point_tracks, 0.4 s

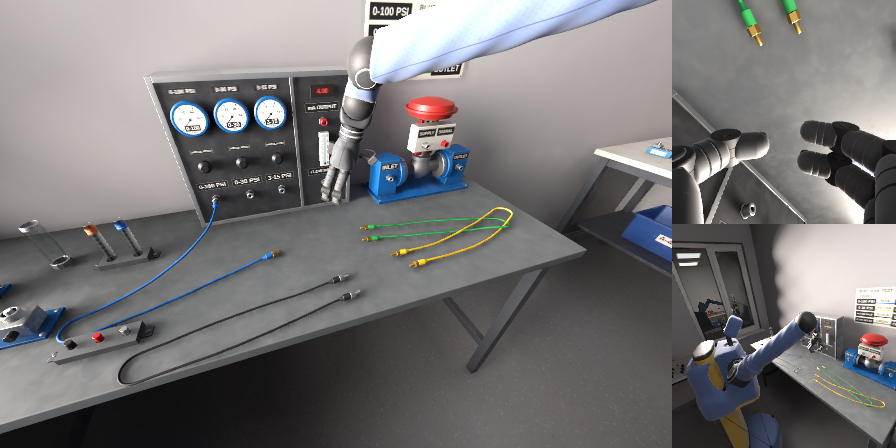R -2 -84 753, -21 75 63, -29 57 -77, 26, tips 0 -25 159, 15 24 160, -15 24 160. Base. Head -3 36. Camera 521, 0 -81 -59
0: (343.8, 157.7, 0.677)
1: (336.7, 190.9, 0.771)
2: (332.0, 198.5, 0.735)
3: (0.000, -0.025, 0.159)
4: (0.015, 0.024, 0.160)
5: (-0.015, 0.024, 0.160)
base: (0.000, 0.000, 0.000)
head: (-0.050, 0.629)

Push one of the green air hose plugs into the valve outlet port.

0: (379.7, 161.0, 0.710)
1: (366.3, 193.5, 0.798)
2: (367.3, 201.2, 0.761)
4: (0.015, 0.023, 0.160)
head: (-0.048, 0.629)
